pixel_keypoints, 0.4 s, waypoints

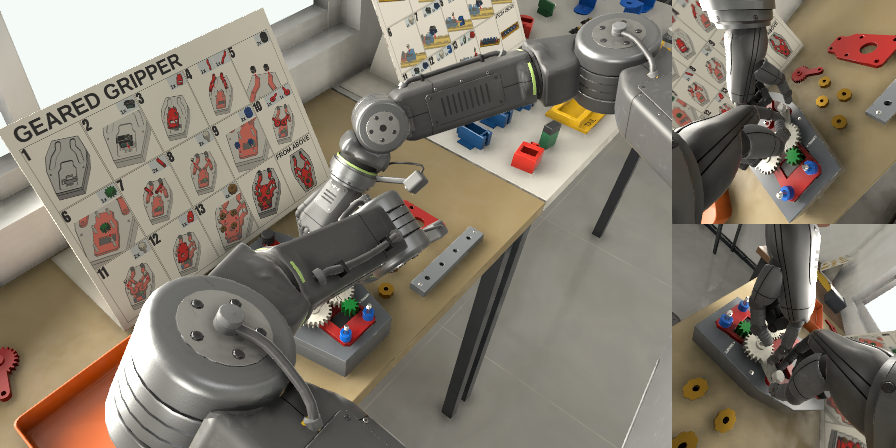R -10 46 842, -1 69 72, -74 48 -48, 12, tips 12 22 104, 13 56 105, 5 37 62, -9 34 55, -18 33 50. L 17 95 790, 8 77 63, 60 47 -65, 0, tips 27 -65 79, 24 -92 102, 4 -33 53, -8 -32 49, -19 -32 46. Base. Camera 701, 1 -69 -72

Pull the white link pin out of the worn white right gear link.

R492456501499542500485556503t500502500i500498500m500500500r500500500l500500500 L504505506516617502507604503t501499500i500504501m500500500r500500500l500500501 B500500500
